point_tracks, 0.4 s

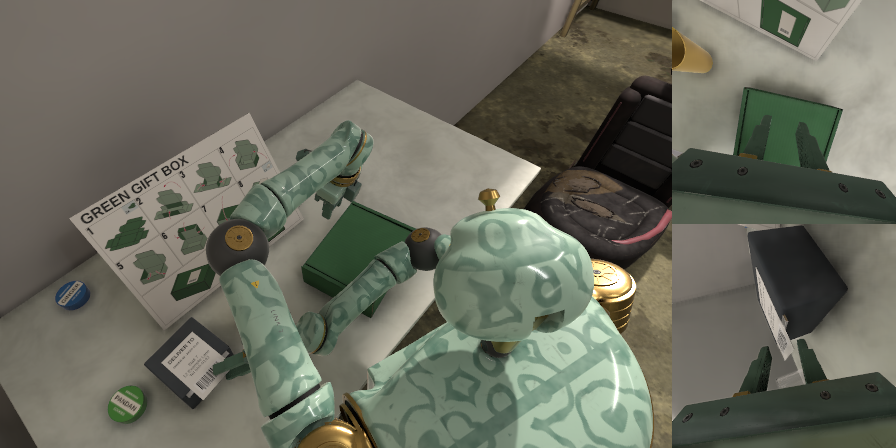R -228 304 834, -91 40 13, 34 51 79, 36. L -9 -38 927, -16 51 84, 52 -68 51, 34. Base. Camera 1835, -1 -62 -79
0: (276.0, 348.9, 0.818)
1: (216.8, 366.9, 0.812)
2: (231.9, 373.0, 0.856)
10: (339.9, 174.1, 0.826)
11: (337.2, 198.6, 0.941)
12: (324.7, 214.2, 0.913)
base: (0.000, 0.000, 0.000)

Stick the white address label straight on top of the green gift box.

0: (276.2, 349.1, 0.819)
1: (222.0, 369.0, 0.827)
2: (227.4, 371.2, 0.843)
10: (339.9, 174.2, 0.826)
11: (337.2, 198.6, 0.941)
12: (324.7, 214.2, 0.913)
